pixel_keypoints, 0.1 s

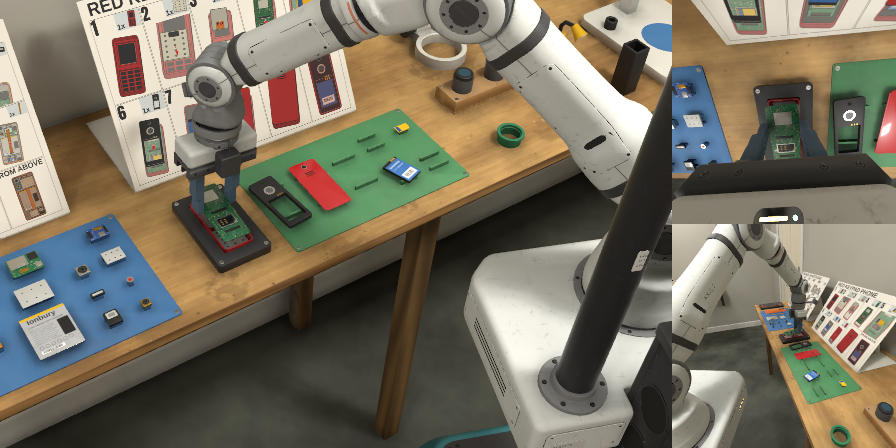R -183 -39 1466, -11 73 68, 82 -32 48, 44. Camera 1886, 6 -70 -72

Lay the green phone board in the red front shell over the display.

R380367500360470500395452499
